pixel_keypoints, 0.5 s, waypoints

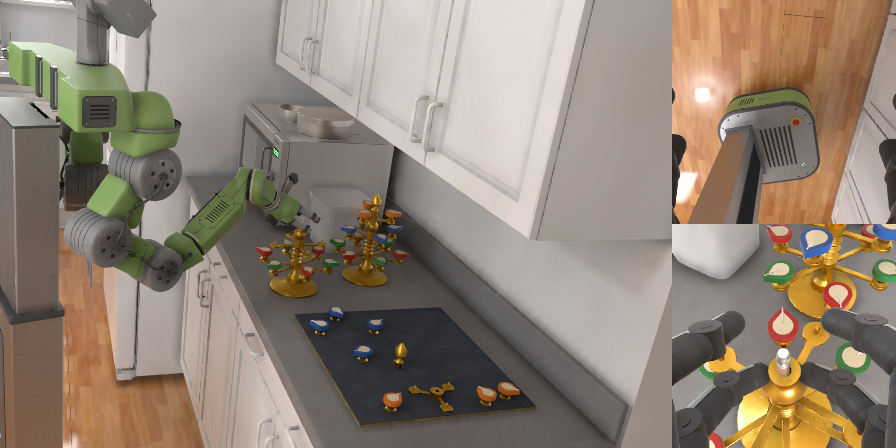R -87 -5 2007, 47 35 81, 76 31 -57, 45, tips 18 -31 146, 18 31 147, -18 17 144, -18 -17 144. L -786 -29 2268, -13 93 34, 91 -2 41, 126, tips 18 74 147, 18 -74 147, -18 -74 147, -18 74 147. Base. Camera 893, 13 -93 -35

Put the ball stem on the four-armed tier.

R442478502456497503476509501t500500500i500500500m500510500r500491500 L241428500
